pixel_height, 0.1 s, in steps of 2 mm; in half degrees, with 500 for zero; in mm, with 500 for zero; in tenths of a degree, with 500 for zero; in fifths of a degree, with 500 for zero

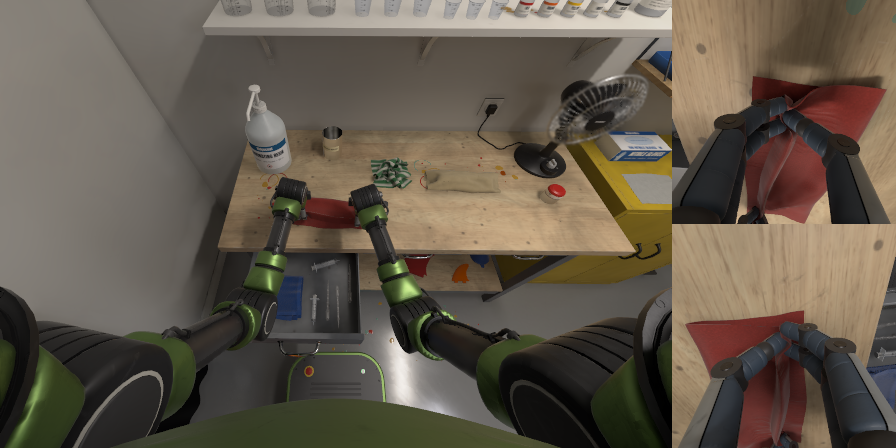R 88 802 511, 0 100 0, -3 0 -100, 0, tips 0 -6 146, 12 5 147, -12 5 148. L -128 802 540, 0 100 0, 0 0 100, 0, tips 0 8 146, 12 -5 148, -12 -4 146. Base. Head 0 58. Camera 1725, 0 85 53, 100 0 0

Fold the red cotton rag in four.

R359220463t500535476i500474484m500472483 L301213463t500466476i500529482m500524485 B500500500
